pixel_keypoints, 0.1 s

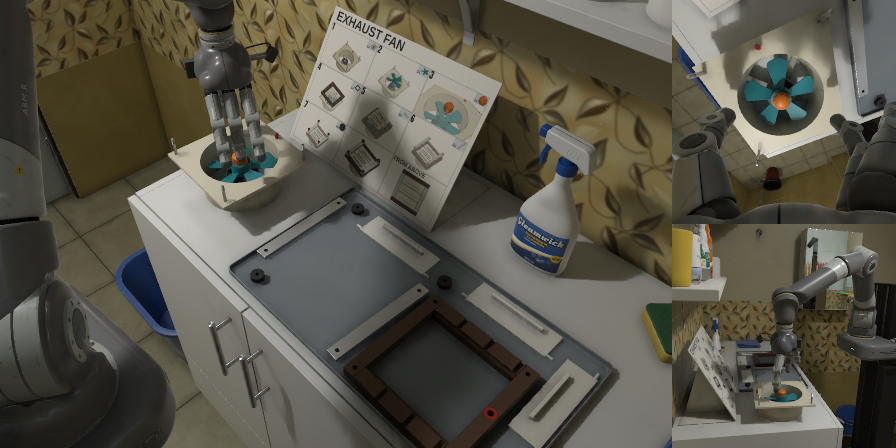R -197 -183 1123, 4 75 66, 28 63 -73, 132, tips 0 -80 176, 30 125 156, 0 76 178, -30 124 157. Camera 809, -2 -70 -71

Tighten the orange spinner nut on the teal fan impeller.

R388273501391333495405386507t500507500i500500500m500489500r500500500
